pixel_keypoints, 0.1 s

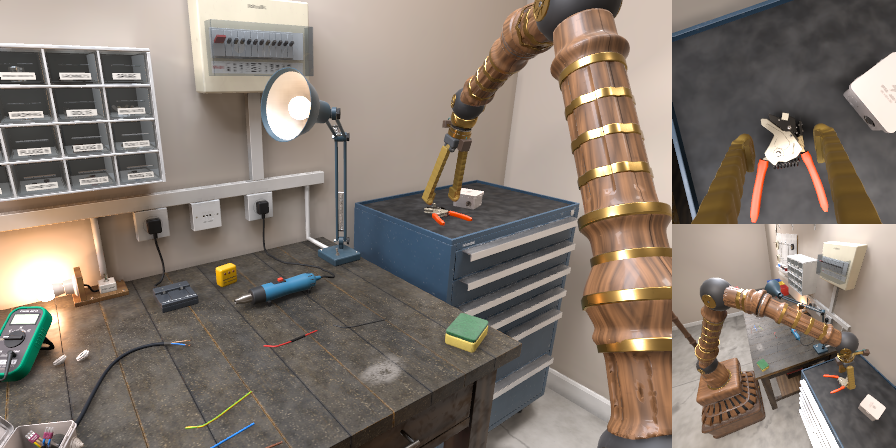R 352 -92 1455, -11 82 56, 92 -12 37, 80. Camera 1401, 0 -95 -32

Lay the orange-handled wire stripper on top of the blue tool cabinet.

R617388479595440480620436480
